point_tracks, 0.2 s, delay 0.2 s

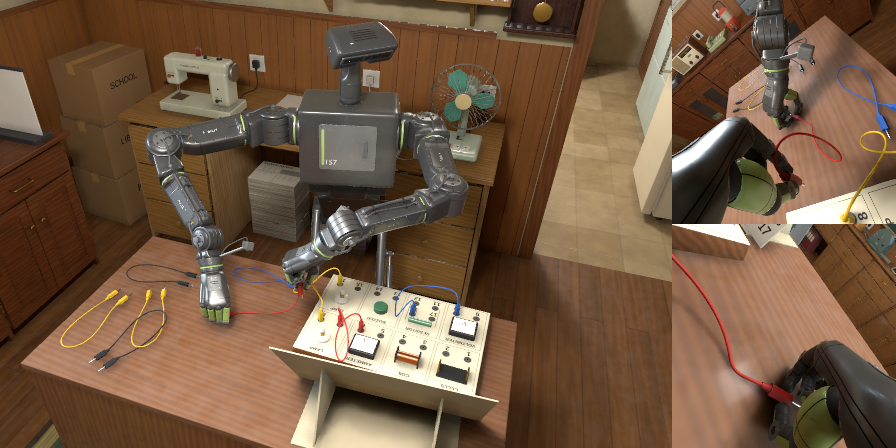R -296 254 1453, -1 82 58, 25 56 -79, 3, tips 17 33 106, 18 59 107, 7 43 74, -10 40 66, -21 39 59. L -85 147 1328, -2 81 58, 98 12 -13, 0, tips 15 -36 125, 16 -57 126, 7 -45 63, -10 -43 55, -22 -42 51. Base. Camera 1827, 1 -82 -58
0: (218.9, 284.5, 1.384)
1: (223.5, 315.4, 1.462)
2: (224.2, 321.5, 1.444)
3: (0.017, 0.033, 0.106)
4: (0.018, 0.059, 0.107)
5: (0.007, 0.043, 0.074)
6: (-0.010, 0.040, 0.066)
7: (-0.021, 0.039, 0.059)
10: (299.1, 244.2, 1.259)
11: (304.2, 283.7, 1.327)
12: (296.2, 282.6, 1.330)
13: (0.015, -0.036, 0.125)
14: (0.016, -0.057, 0.126)
15: (0.007, -0.045, 0.063)
16: (-0.010, -0.043, 0.055)
17: (-0.022, -0.042, 0.051)
base: (0.000, 0.000, 0.000)

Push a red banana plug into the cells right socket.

0: (218.7, 284.5, 1.384)
1: (223.3, 315.6, 1.461)
2: (223.9, 320.9, 1.445)
3: (0.019, 0.044, 0.101)
4: (0.021, 0.047, 0.102)
5: (0.007, 0.043, 0.069)
6: (-0.010, 0.040, 0.060)
7: (-0.020, 0.039, 0.055)
10: (299.1, 244.2, 1.259)
11: (304.2, 283.7, 1.327)
12: (296.1, 282.6, 1.330)
13: (0.018, -0.061, 0.115)
14: (0.021, -0.031, 0.115)
16: (-0.010, -0.044, 0.055)
17: (-0.021, -0.041, 0.051)
